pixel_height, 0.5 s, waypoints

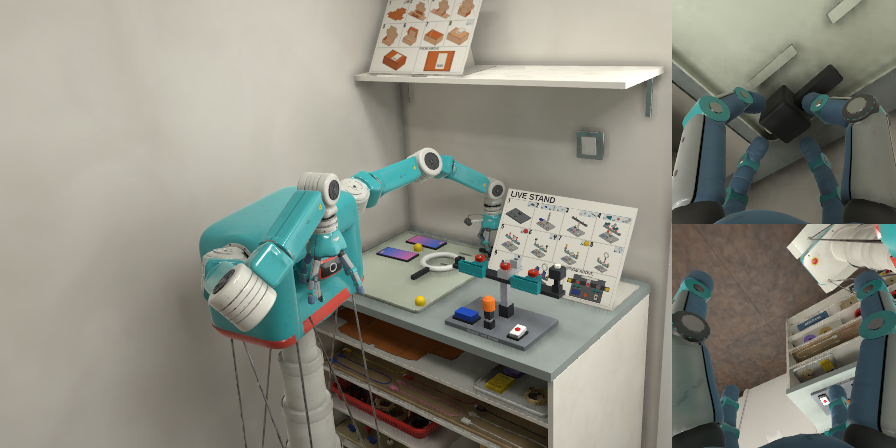R -78 603 1294, 0 100 0, 53 0 85, 126, tips 0 -73 123, 72 0 123, 0 72 123, -72 0 123. L 451 919 2144, 1 100 -1, -77 1 64, 43, tips 0 28 123, 28 0 123, 0 -28 123, -29 0 123. Base. Camera 961, -4 34 94, 99 11 0

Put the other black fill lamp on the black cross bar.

R330283359 L493246042500500500484t500492500i491500500m500509500r509500500 B500500500
